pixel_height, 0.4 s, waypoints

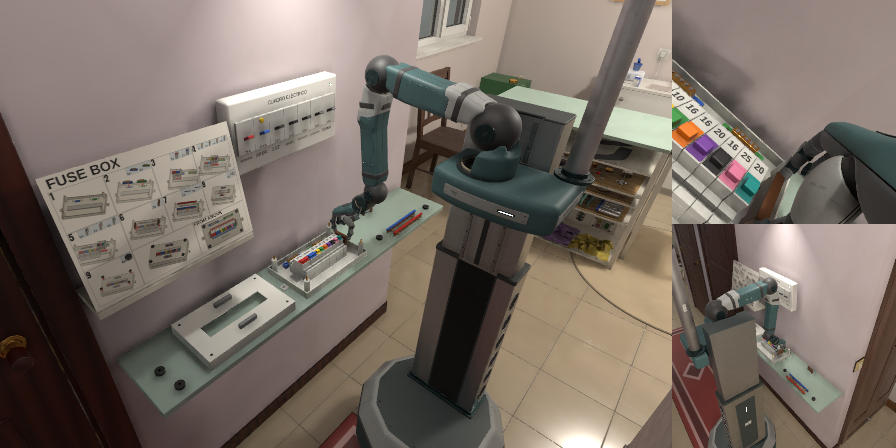R 42 864 1234, -2 100 1, -74 -2 67, 31, tips 16 15 124, 16 76 125, 6 45 63. Base. Camera 936, 1 56 83, 100 -3 0

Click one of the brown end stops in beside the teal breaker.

R341233068501500500485t502523496i502476494m500499501 B501500500
